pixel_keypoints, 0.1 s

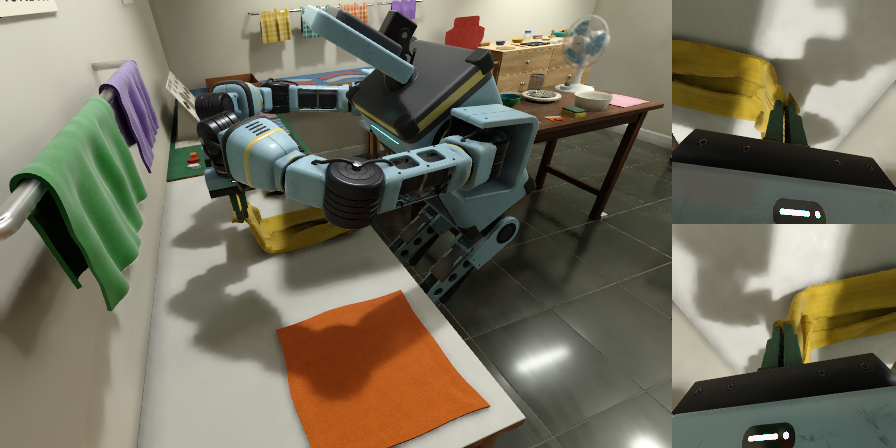R -275 -99 938, 9 88 46, 94 -23 25, 4. L -226 -26 828, 2 75 66, -94 24 -24, 5. Base. Camera 1349, -5 -82 -56

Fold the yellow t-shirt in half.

R397368499404434500410433498 L406405498413472499420469497 B500500500
